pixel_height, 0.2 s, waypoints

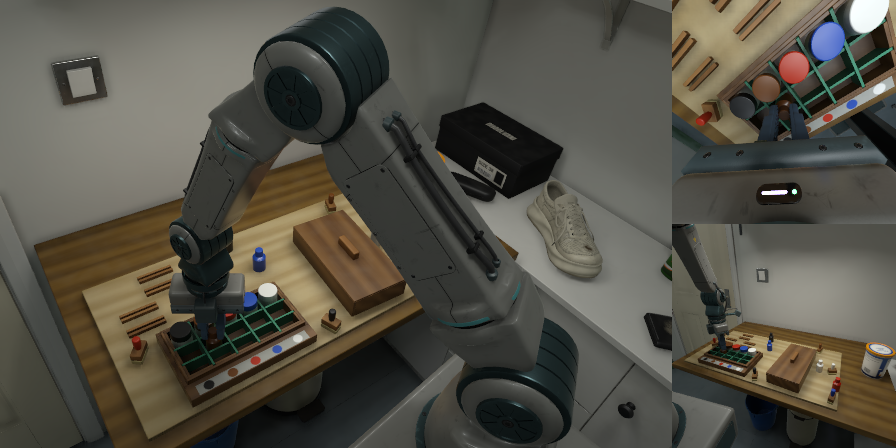R -148 717 535, 0 100 0, 100 0 7, 15. Base. Camera 787, 6 65 76, 100 -9 0

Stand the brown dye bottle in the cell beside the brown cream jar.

R212330069500500500512 B500500500
